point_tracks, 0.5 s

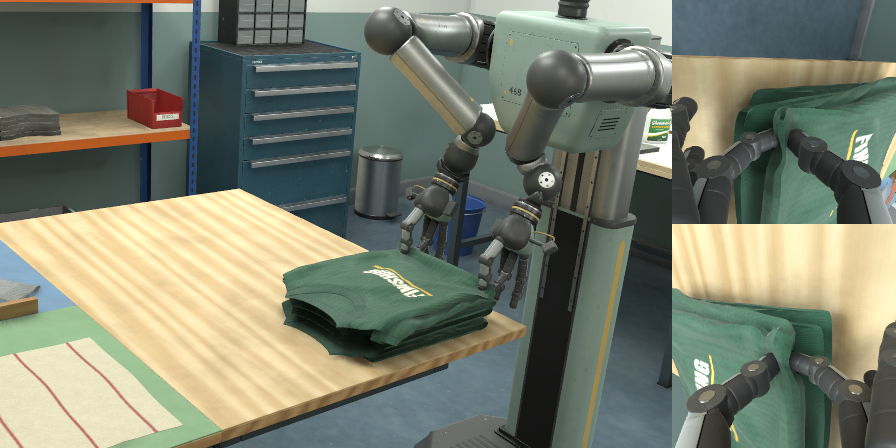R 159 55 1913, -49 87 -7, 61 39 69, 3, tips 0 -11 144, 23 87 141, 0 10 147, -23 78 145. L 300 120 1749, -48 87 -7, -60 -39 -69, 2, tips 0 11 144, 23 -78 145, 0 -9 146, -23 -78 145. Base. Camera 733, 8 -94 -32
0: (435.1, 200.0, 1.921)
1: (405.6, 246.2, 1.905)
2: (411.6, 250.2, 1.921)
3: (0.000, -0.011, 0.144)
4: (0.023, 0.087, 0.141)
5: (0.000, 0.010, 0.147)
6: (-0.023, 0.078, 0.145)
10: (515.0, 230.8, 1.758)
11: (483.8, 281.9, 1.742)
12: (489.2, 285.6, 1.757)
13: (0.000, 0.011, 0.144)
14: (0.023, -0.078, 0.145)
15: (0.000, -0.009, 0.146)
16: (-0.023, -0.078, 0.145)
base: (0.000, 0.000, 0.000)

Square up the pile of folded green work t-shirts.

0: (434.7, 199.0, 1.919)
1: (402.1, 243.3, 1.895)
2: (414.5, 251.5, 1.928)
3: (0.000, -0.035, 0.145)
4: (0.023, 0.098, 0.133)
5: (0.000, 0.031, 0.146)
6: (-0.023, 0.095, 0.135)
10: (514.5, 229.4, 1.755)
11: (480.3, 278.6, 1.731)
12: (492.3, 286.7, 1.764)
13: (0.000, 0.035, 0.145)
14: (0.023, -0.094, 0.136)
15: (0.000, -0.031, 0.147)
16: (-0.023, -0.094, 0.136)
